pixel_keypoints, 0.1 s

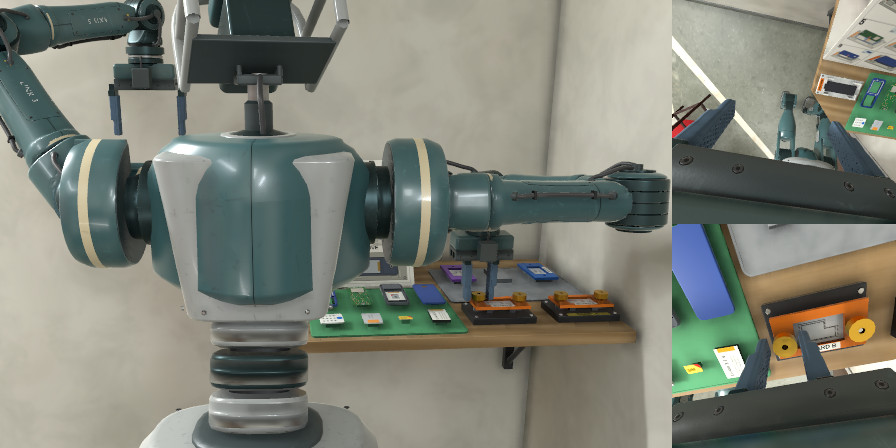R 276 134 1208, -1 97 24, 100 -2 9, 34. L -357 -183 1195, -1 97 24, 100 0 4, 110. Base. Camera 1312, 1 -97 -23

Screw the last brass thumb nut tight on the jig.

R644513500628603498654600502 L311261500 B500500500
